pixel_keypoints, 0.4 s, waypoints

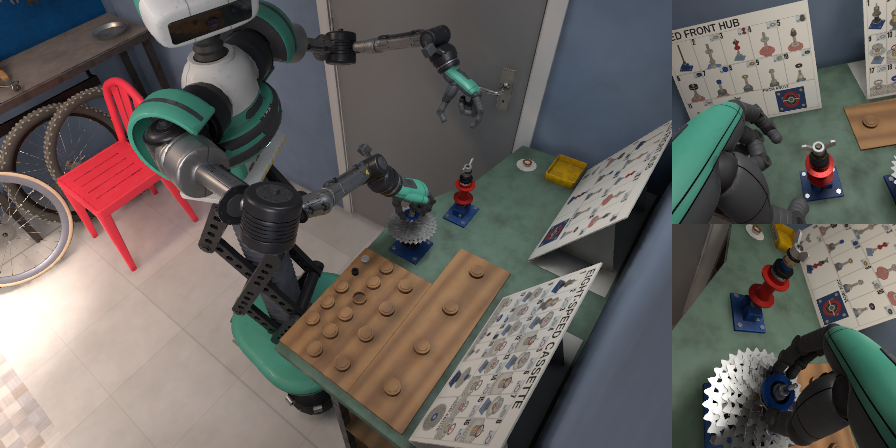R 192 -31 1151, 12 66 74, 96 -28 10, 35, tips 12 24 124, 24 72 126, 6 76 126, -10 42 56, -22 42 51. L 317 -262 1170, -10 90 43, -88 -28 38, 40, tips 15 -9 117, 15 -85 118, 6 -43 75, -9 -40 66, -21 -39 60. Base. Camera 995, -10 -66 -74

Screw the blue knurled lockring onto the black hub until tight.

R575429502569477511582485491t504512498i499494499m500491497r500502499l501499500 L630277500610345499630351501t500499500i500500500m500500500r500500499l500500500 B500500500
